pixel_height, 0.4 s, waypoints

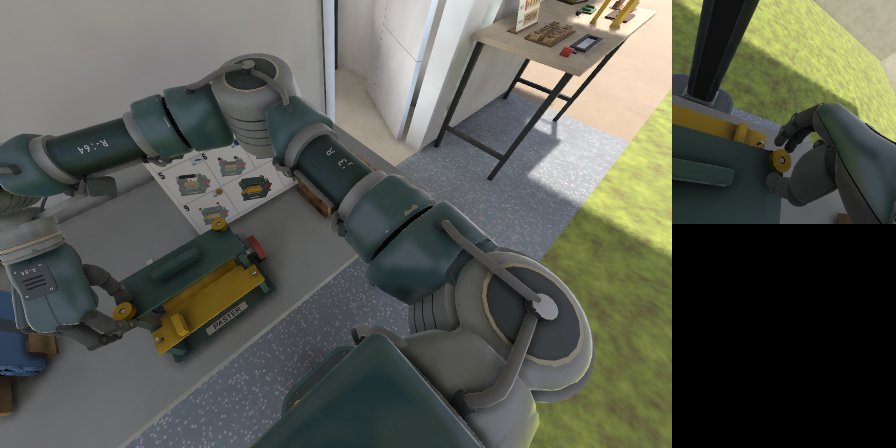R -338 393 92, 0 100 0, 41 0 -91, 32, tips 15 23 124, 24 70 125, 6 71 125, -10 41 66, -21 39 60. Base. Head -39 57. Camera 548, 0 84 55, 100 0 0

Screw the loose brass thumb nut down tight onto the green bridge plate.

R122310154500500500492t500503500i500495500m500495500r500500500l500500500
